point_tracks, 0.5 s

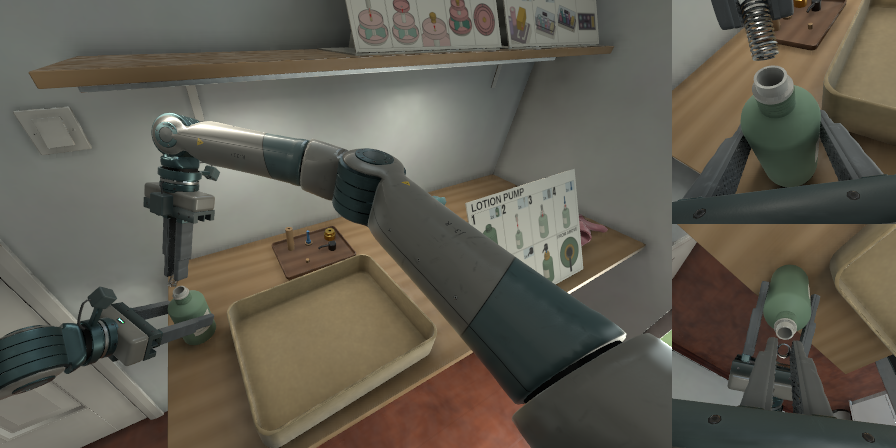R -317 93 536, -18 96 23, 91 25 -33, 16. L -317 199 609, 42 5 91, 86 30 -42, 71. Head -14 36. Camera 586, 0 -81 -59
0: (177.8, 211.7, 0.509)
1: (168.9, 267.4, 0.542)
2: (181.6, 272.9, 0.531)
10: (136.3, 327.2, 0.501)
11: (207.6, 320.2, 0.591)
12: (181.6, 302.4, 0.628)
head: (-0.244, 0.627)

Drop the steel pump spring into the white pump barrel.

0: (150.8, 221.4, 0.465)
1: (166.2, 269.9, 0.537)
2: (178.0, 275.0, 0.526)
10: (136.5, 327.2, 0.501)
11: (206.1, 319.2, 0.593)
12: (183.2, 303.6, 0.627)
head: (-0.241, 0.627)
